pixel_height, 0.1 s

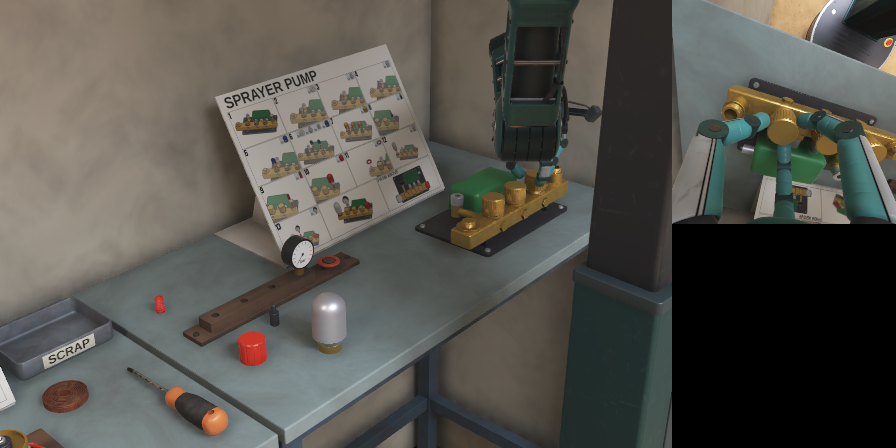R 334 621 1470, 0 100 -1, -83 -1 -56, 38, tips 0 -28 152, 23 13 152, -23 14 152. Base. Camera 707, -1 44 90, 100 3 0

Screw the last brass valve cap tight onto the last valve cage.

R535172086501449501495t500502501i498499501m502499501 B500500500
